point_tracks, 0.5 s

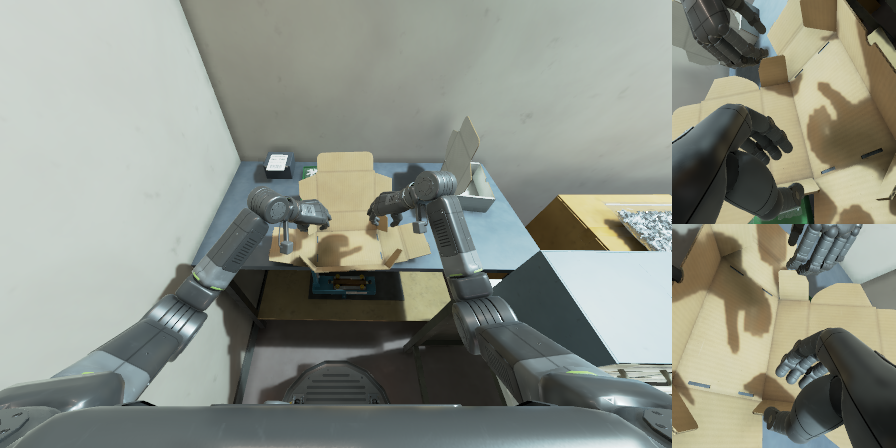R 154 -4 708, 15 46 88, -95 -17 25, 34, tips 15 22 124, 21 71 125, 4 72 125, -13 72 122, -27 74 110. L -70 12 703, -11 33 94, -96 21 -19, 34, tips 15 -22 124, 21 -71 126, 4 -72 125, -12 -72 122, -27 -74 109. Base. Head 0 50. Camera 663, 0 -64 -77
0: (385.7, 201.1, 0.603)
1: (392.4, 223.3, 0.701)
2: (375.2, 220.3, 0.715)
3: (0.015, 0.022, 0.124)
4: (0.021, 0.071, 0.125)
5: (0.004, 0.072, 0.125)
6: (-0.013, 0.072, 0.122)
7: (-0.027, 0.074, 0.110)
10: (313.4, 212.6, 0.590)
11: (304.1, 228.6, 0.698)
12: (321.0, 224.9, 0.708)
13: (0.015, -0.022, 0.124)
14: (0.021, -0.071, 0.126)
15: (0.004, -0.072, 0.125)
16: (-0.012, -0.072, 0.122)
17: (-0.027, -0.074, 0.109)
base: (0.000, 0.000, 0.000)
head: (0.000, 0.872)

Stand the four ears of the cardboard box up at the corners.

0: (394.6, 226.1, 0.557)
1: (400.9, 243.4, 0.659)
2: (383.3, 234.7, 0.677)
3: (0.015, 0.020, 0.124)
4: (0.021, 0.073, 0.125)
6: (-0.013, 0.073, 0.122)
7: (-0.027, 0.075, 0.110)
10: (313.5, 232.6, 0.548)
11: (300.8, 247.1, 0.652)
12: (317.2, 237.4, 0.670)
14: (0.021, -0.073, 0.126)
16: (-0.012, -0.074, 0.122)
17: (-0.028, -0.075, 0.109)
